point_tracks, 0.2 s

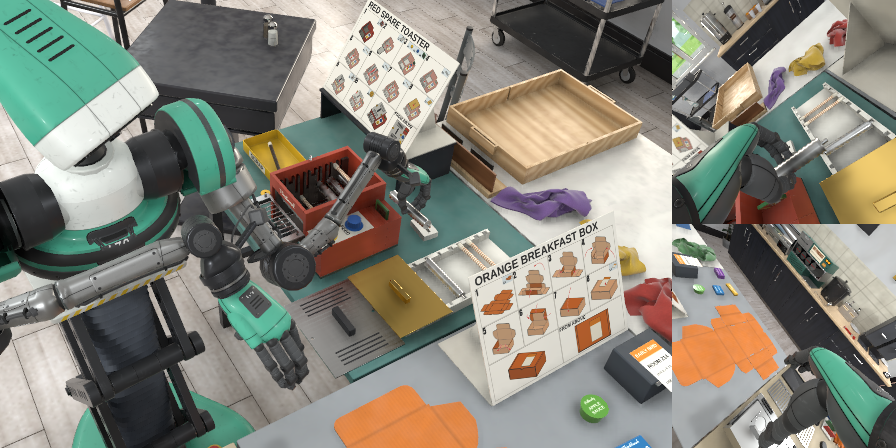R -99 194 1093, -4 73 68, 82 41 -39, 96, tips 15 -12 123, 21 106 124, 4 106 125, -13 107 122, -28 104 102. L 176 -39 1717, -9 76 64, -84 29 -46, 18, tips 15 -31 124, 23 -64 125, 6 -63 125, -10 -43 56, -22 -42 50. Base. Camera 1320, 4 -73 -68
0: (267.9, 298.8, 1.012)
1: (239.9, 333.0, 1.116)
2: (300.3, 369.9, 1.071)
3: (0.015, -0.012, 0.123)
4: (0.021, 0.106, 0.124)
5: (0.004, 0.106, 0.125)
6: (-0.013, 0.107, 0.122)
7: (-0.028, 0.104, 0.102)
10: (417.5, 165.4, 1.641)
11: (402.9, 208.7, 1.709)
12: (415.4, 204.3, 1.726)
13: (0.015, -0.031, 0.124)
14: (0.023, -0.064, 0.125)
15: (0.006, -0.063, 0.125)
16: (-0.010, -0.043, 0.056)
17: (-0.022, -0.042, 0.050)
base: (0.000, 0.000, 0.000)

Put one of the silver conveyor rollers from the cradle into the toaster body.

0: (267.8, 298.6, 1.012)
1: (239.8, 332.9, 1.116)
2: (300.2, 369.8, 1.071)
10: (396.0, 152.8, 1.648)
11: (383.5, 196.0, 1.717)
12: (391.2, 193.7, 1.728)
13: (0.018, -0.056, 0.114)
14: (0.021, -0.050, 0.120)
15: (0.005, -0.051, 0.120)
17: (-0.021, -0.041, 0.051)
